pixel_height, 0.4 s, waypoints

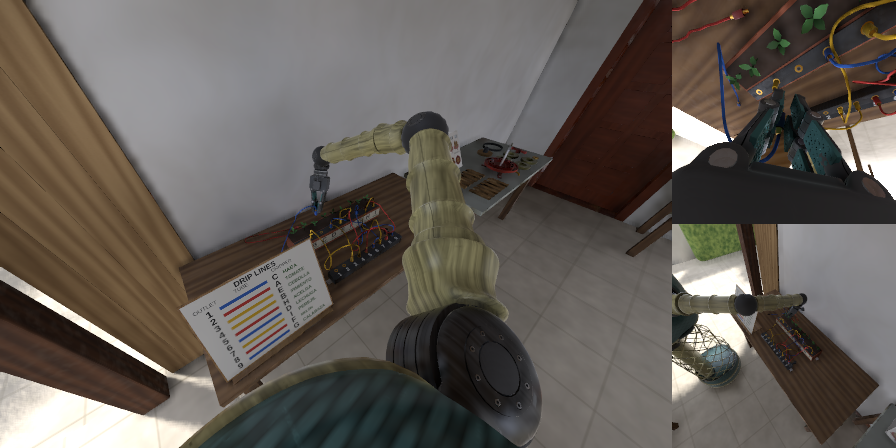R -86 637 827, -11 92 -38, 97 1 -25, 12. Base. Head -45 42. Camera 858, 0 67 75, 100 0 0

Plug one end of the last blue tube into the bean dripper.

R320216169500500499488 B500500500 E500500
